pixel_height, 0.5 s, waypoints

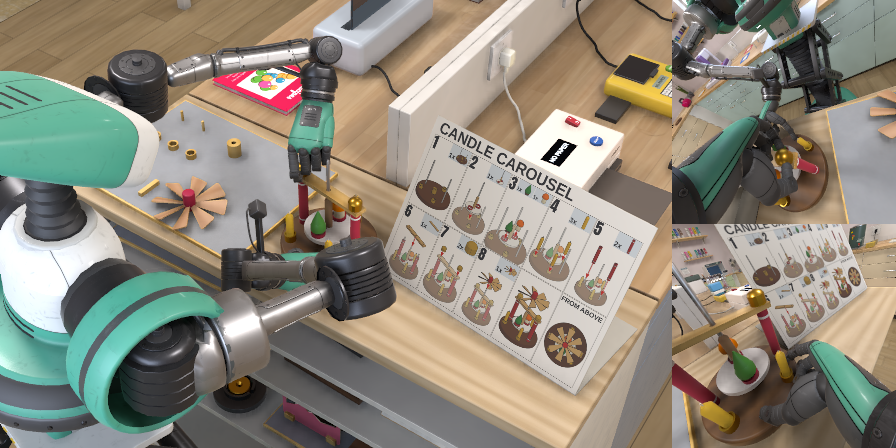R -35 1248 1261, 14 65 75, 98 -1 -18, 51, tips 22 3 125, 20 93 126, 6 44 70, -10 41 62, -21 39 57. L -65 1137 1372, 0 100 -1, 22 1 97, 10, tips 18 -29 107, 18 -64 107, 7 -45 63, -10 -43 56, -22 -42 51. Base. Camera 1277, 0 68 74, 100 1 0

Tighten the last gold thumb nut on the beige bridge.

R320264019498500502499t493500500i495498500m500500501r500500501l500500500 L304173138501472501505t499504500i500496500m500500501r500501501l500500500 B500500500
